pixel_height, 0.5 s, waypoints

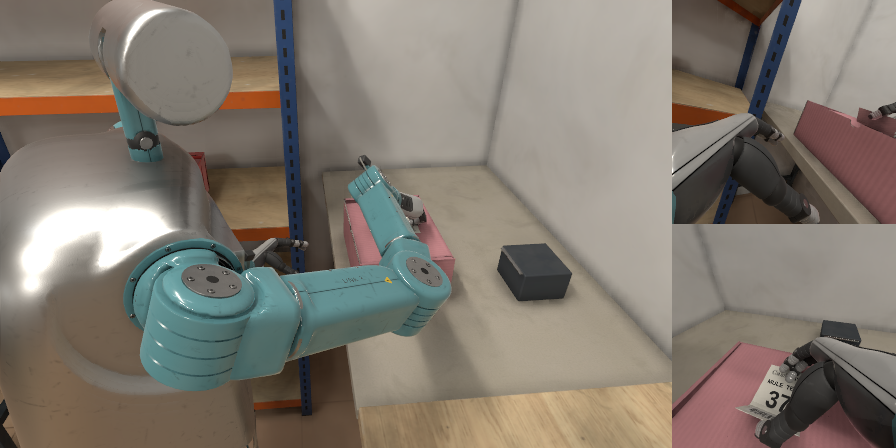R 144 529 888, -13 77 63, 99 10 8, 67, tips 14 -2 122, 21 84 126, 4 76 124. L -85 636 862, 91 41 8, 2 14 -99, 96, tips 16 12 123, 21 -104 125, 4 -107 125. Base. Camera 664, 0 52 85, 100 0 0

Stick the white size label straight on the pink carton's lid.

R395217133499499503487t501518503i499492499m499505500 L301260028500500500500t500500500i500498499m499499500 B500500500
